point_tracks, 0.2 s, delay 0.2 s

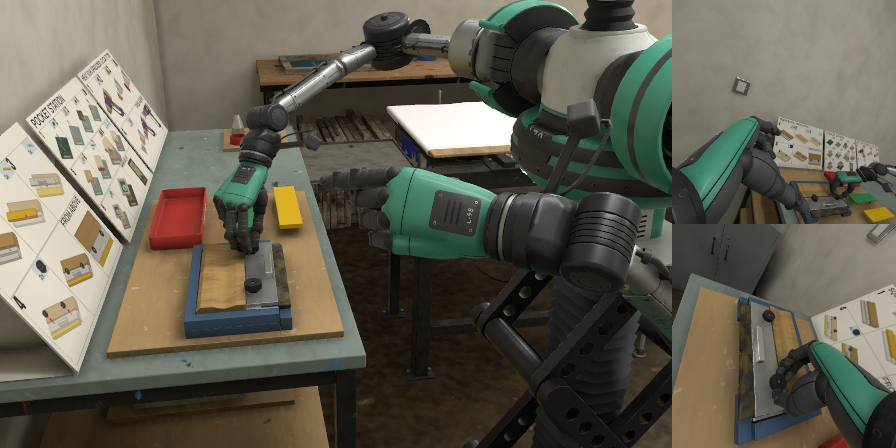R -152 32 1169, 1 92 40, -43 37 -83, 18, tips 16 31 124, 24 67 125, 6 63 125, -10 43 56, -22 42 51. L 46 -28 670, -38 -2 92, 90 23 38, 72, tips 15 12 123, 15 -105 124, 6 -44 75, -10 -40 66, -22 -39 59. Base. Camera 559, -1 -92 -40
0: (244.4, 176.8, 1.121)
1: (254.5, 236.8, 1.185)
2: (242.8, 245.2, 1.153)
3: (0.016, 0.031, 0.124)
4: (0.024, 0.067, 0.125)
5: (0.006, 0.063, 0.125)
6: (-0.010, 0.043, 0.056)
7: (-0.022, 0.042, 0.051)
10: (444.5, 193.1, 0.559)
11: (419.3, 206.3, 0.687)
12: (340.3, 183.9, 0.652)
13: (0.015, 0.012, 0.123)
14: (0.015, -0.105, 0.124)
15: (0.006, -0.044, 0.075)
16: (-0.010, -0.040, 0.066)
17: (-0.022, -0.039, 0.059)
base: (0.000, 0.000, 0.000)

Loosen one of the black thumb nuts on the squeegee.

0: (244.0, 175.9, 1.120)
1: (247.2, 237.8, 1.177)
2: (250.5, 242.8, 1.158)
3: (0.017, 0.049, 0.118)
4: (0.022, 0.053, 0.122)
5: (0.006, 0.055, 0.122)
6: (-0.010, 0.042, 0.056)
7: (-0.021, 0.041, 0.051)
10: (446.4, 192.5, 0.559)
11: (420.7, 205.8, 0.687)
12: (341.9, 183.3, 0.652)
14: (0.015, -0.106, 0.124)
15: (0.006, -0.044, 0.074)
17: (-0.021, -0.039, 0.059)
